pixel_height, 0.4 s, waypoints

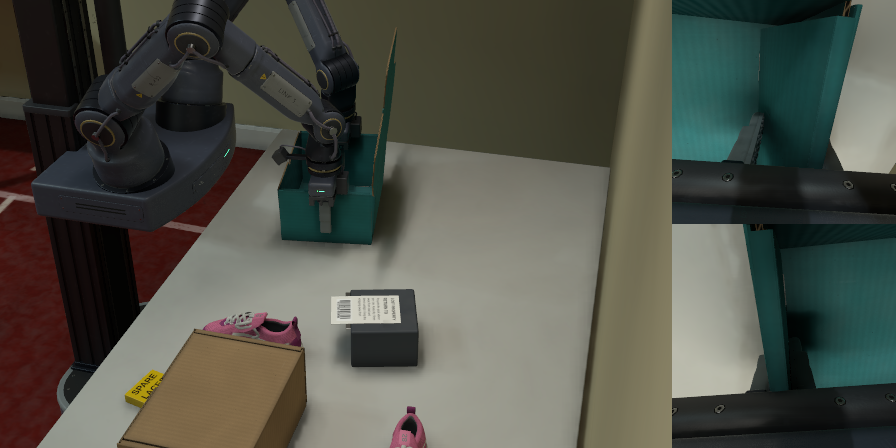R -37 1005 1623, 1 100 0, 13 0 99, 9. L -6 998 1865, 2 99 15, 13 -15 98, 39. Base. Camera 1046, -1 53 85, 100 2 0

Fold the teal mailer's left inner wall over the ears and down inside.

R325226034500500501499 L341161049488500502471 B500500500
